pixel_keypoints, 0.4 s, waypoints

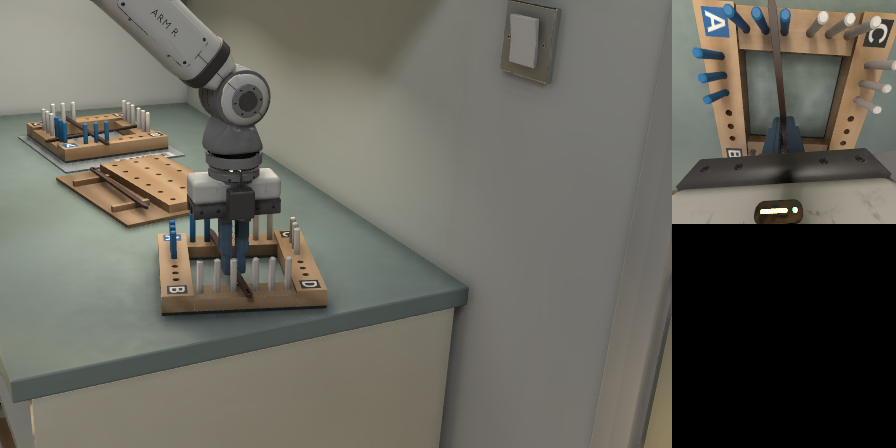R -133 51 1149, -5 93 36, 94 -8 34, 7. Base. Camera 1303, 5 -93 -36

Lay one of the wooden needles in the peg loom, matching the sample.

R398429501382563499413558503 B500500500
